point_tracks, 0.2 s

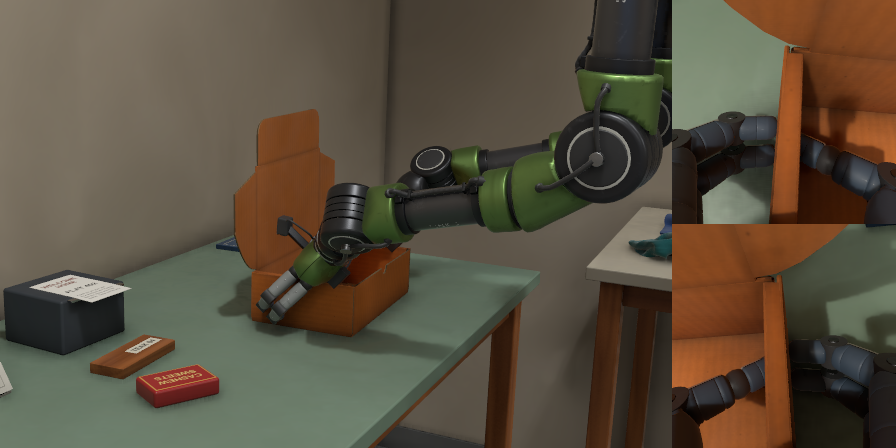R 0 80 1609, -63 66 41, 38 -19 90, 6, tips 0 -12 128, 12 11 130, -12 11 130. L -92 128 1393, -62 66 41, 39 -19 90, 6, tips 0 11 127, 12 -12 129, -12 -12 129. Base. Camera 455, 3 -97 -22
0: (380.7, 223.5, 1.560)
1: (331.9, 272.1, 1.597)
2: (337.7, 268.4, 1.620)
3: (0.000, -0.012, 0.128)
4: (0.012, 0.011, 0.130)
5: (-0.012, 0.011, 0.130)
10: (322.8, 257.1, 1.343)
11: (276.3, 307.7, 1.404)
12: (268.3, 312.5, 1.381)
13: (0.000, 0.011, 0.127)
14: (0.012, -0.012, 0.129)
15: (-0.012, -0.012, 0.129)
base: (0.000, 0.000, 0.000)

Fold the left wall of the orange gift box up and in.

0: (382.1, 219.5, 1.557)
1: (332.4, 268.1, 1.593)
2: (339.4, 263.9, 1.620)
3: (0.000, -0.015, 0.128)
4: (0.012, 0.014, 0.130)
5: (-0.012, 0.014, 0.130)
10: (324.0, 252.9, 1.342)
11: (277.1, 302.0, 1.406)
12: (267.5, 307.8, 1.378)
13: (0.000, 0.014, 0.127)
14: (0.012, -0.016, 0.129)
15: (-0.012, -0.016, 0.129)
